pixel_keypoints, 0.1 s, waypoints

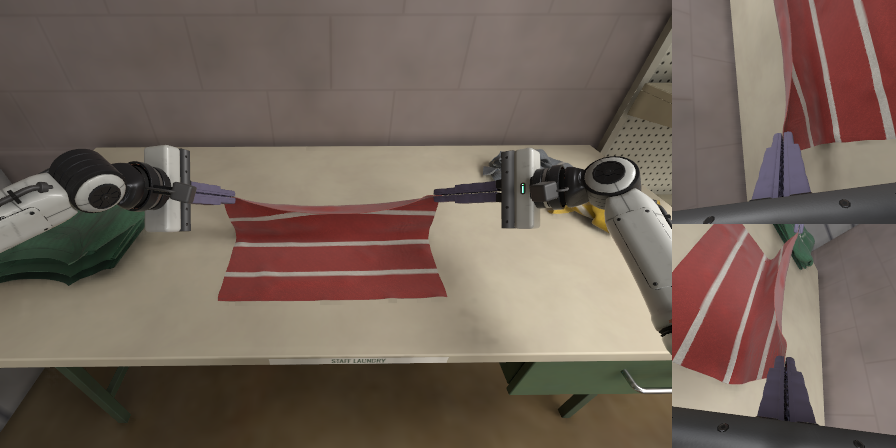R 210 -57 648, -71 0 71, 0 -100 0, 2. L -215 -53 641, 33 0 94, 1 100 0, 2. Base. Head 0 40. Camera 1335, 0 -77 -64

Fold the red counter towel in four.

R670458492604474493604453493 L341461490390478492389456491 B500500500 E500500
